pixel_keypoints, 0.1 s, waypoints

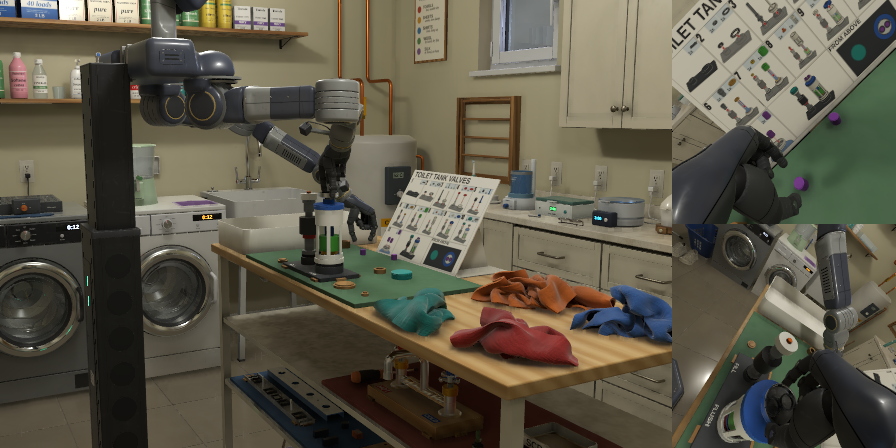R -20 -85 1991, 0 99 14, -30 -13 94, 30, tips 14 16 124, 15 77 125, 7 45 63, -10 43 56, -22 42 50. L 82 41 2312, 0 99 15, -96 5 -29, 21, tips 15 -21 124, 15 -72 125, 6 -43 74, -10 -40 66, -22 -39 60. Base. Camera 451, 0 -99 -15

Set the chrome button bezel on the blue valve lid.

R491385499491452503492451497t502512498i501488498m500500500r500499501l500500500 L525461500519519500532518500t500500500i500500500m500500500r500500500l500500500 B501500500
